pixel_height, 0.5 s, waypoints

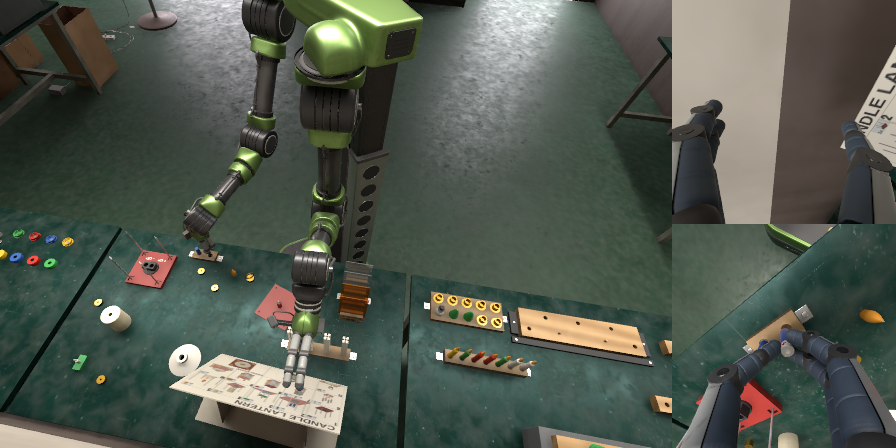R -453 1100 674, 0 100 0, 77 0 -64, 4, tips 0 -11 145, 12 10 147, -12 10 147. L -59 766 147, -11 14 -98, 2 99 14, 126, tips 0 75 145, 12 -74 147, -12 -74 147. Base. Camera 1176, 2 81 58, 100 -3 0

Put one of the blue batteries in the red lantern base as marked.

R198233161500500500496t500504498i500497499m500495498 L296381410i500500500
